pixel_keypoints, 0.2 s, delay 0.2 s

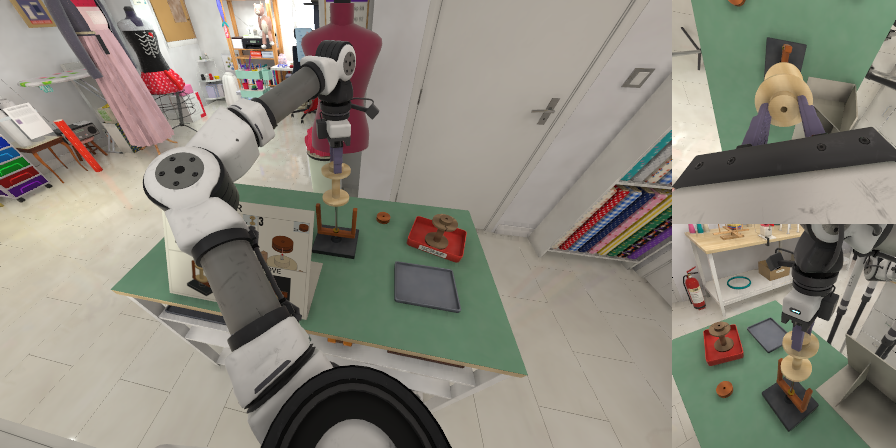R 0 -159 598, 0 73 69, 19 67 -71, 38. Camera 612, 0 -72 -69

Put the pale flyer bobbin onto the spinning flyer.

R500346512499412488500418534
